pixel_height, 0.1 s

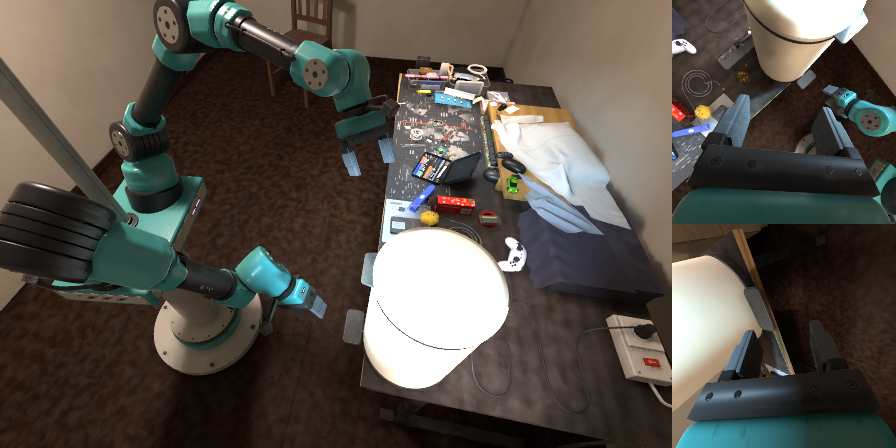R -68 787 337, 57 80 -18, -77 59 24, 59. L 75 460 529, 31 77 -56, -88 1 -47, 78. Camera 892, 0 79 62, 100 0 0

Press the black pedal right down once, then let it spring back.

R309308107500500500500 L371162432
